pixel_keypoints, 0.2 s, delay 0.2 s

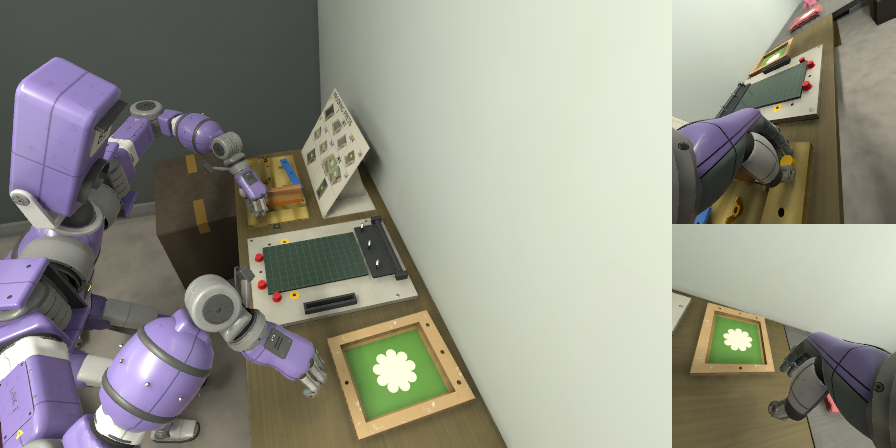R -71 261 633, 0 71 71, 95 21 -21, 47, tips 15 16 124, 21 78 125, 4 78 126, -12 79 122. L -259 -40 1150, 0 71 71, -75 -47 47, 13, tips 15 -32 124, 24 -60 125, 6 -61 125, -10 -41 59. Base. Camera 822, 0 -71 -71

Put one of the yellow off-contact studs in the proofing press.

R453668500441708501478726499t500500500i500500500m500500500r500499500 L418444445421487446427491452t501487496i499505498m500505498r500499497 B500500500
